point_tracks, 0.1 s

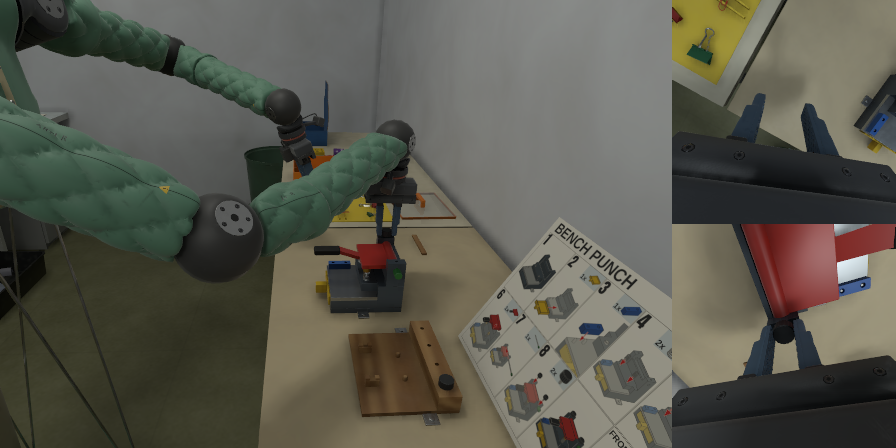R 118 13 1033, -3 91 40, -100 -2 -4, 24. L -71 -119 1201, 28 81 52, 41 39 -83, 44. Base. Camera 1349, 3 -91 -41
0: (390.0, 179.1, 0.985)
1: (395.0, 228.6, 1.034)
2: (376.3, 228.3, 1.032)
10: (294.0, 138.7, 1.139)
11: (312.9, 182.7, 1.175)
12: (304.4, 175.5, 1.227)
base: (0.000, 0.000, 0.000)

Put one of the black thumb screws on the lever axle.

0: (389.9, 179.3, 0.986)
1: (398.4, 229.7, 1.031)
2: (373.1, 227.2, 1.039)
10: (294.1, 138.8, 1.139)
11: (313.0, 182.8, 1.175)
12: (304.4, 175.6, 1.228)
